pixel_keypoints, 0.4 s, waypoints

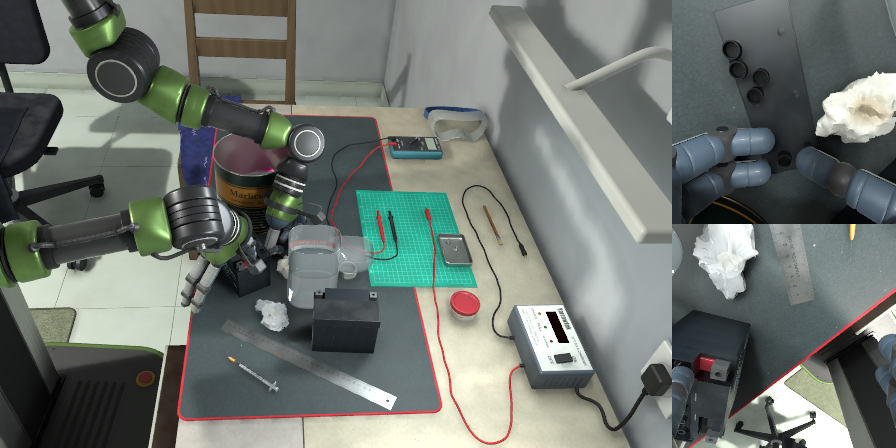R -198 93 1009, -20 63 75, -59 54 -60, 126, tips 0 -75 145, 12 74 147, -12 74 146. L -109 50 1205, -7 73 68, -47 57 -67, 14, tips 0 16 129, 12 -15 131, -12 -15 131. Base. Camera 862, 7 -74 -67

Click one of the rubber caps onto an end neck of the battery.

R393514502417542502359616502t500500500i500499500m500500500 L448470499442543498452526501t500500500i500500500m500499500 B501500499
